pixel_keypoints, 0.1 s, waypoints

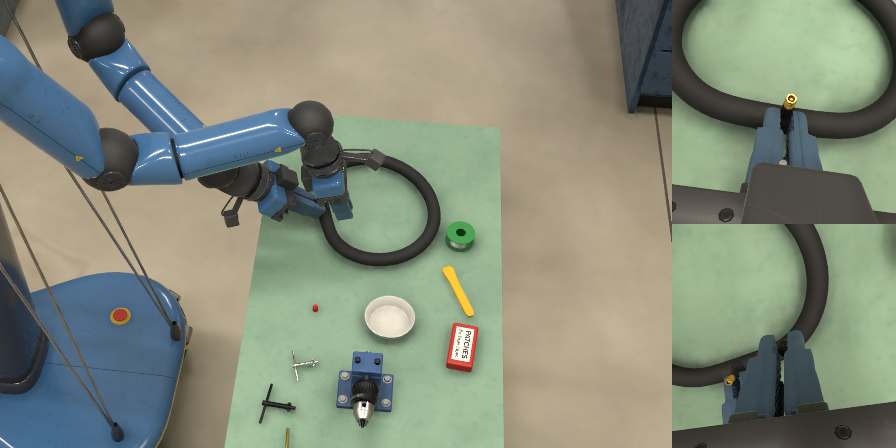R 13 -26 1946, 24 59 77, 2 79 -61, 9. L -38 -31 2039, 74 30 60, 18 77 -61, 8. Base. Camera 1599, 2 -63 -78

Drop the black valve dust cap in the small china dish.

R490443489516498487516514489 L427442500479480501477468499 B500500500
